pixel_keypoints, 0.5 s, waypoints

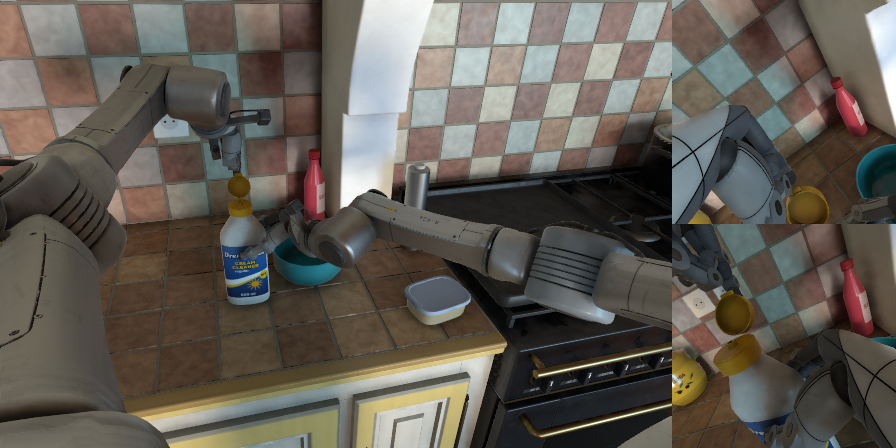R -168 37 891, -88 39 28, 5 -51 86, 43, tips 13 18 134, 25 76 135, 6 79 135, -11 80 131. L -190 -99 879, 1 76 65, 14 65 -75, 0, tips 23 -48 87, 19 -51 134, 6 -47 81, -11 -43 71. Camera 620, 2 -86 -51

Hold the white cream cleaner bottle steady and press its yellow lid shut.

R465490500409537507414517493t501521496i499487497m500493498r500498500 L389340443t499500501i500499501m500500500r500500500
